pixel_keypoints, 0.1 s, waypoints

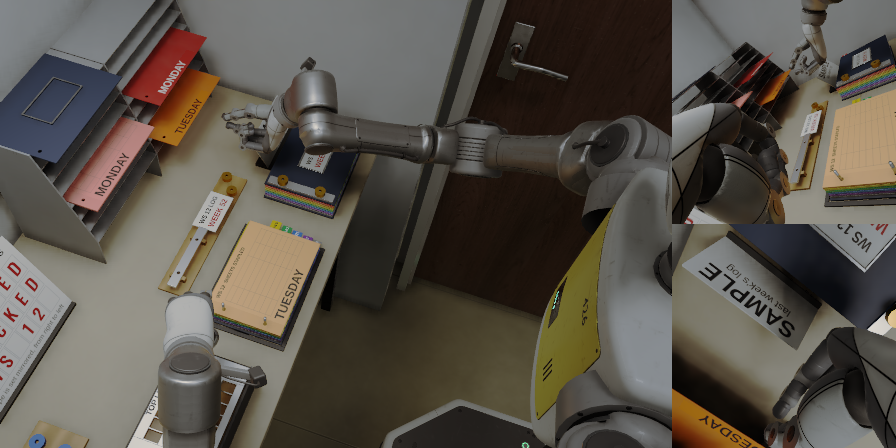R -208 -202 1332, -94 -15 30, 15 62 77, 0, tips 17 39 134, 18 62 136, 7 47 80, -11 43 71. L -208 166 1046, -13 33 94, 18 94 -30, 0, tips 25 -68 94, 24 -59 110, 6 -43 69, -11 -41 63. Base. Camera 1128, 8 -57 -82

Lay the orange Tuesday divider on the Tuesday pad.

R440343523385325519388340522t500500500i499499499m500500500r500500500 L361634499367666500366647499t499503510i499508465m500500501r500500500 B501500500
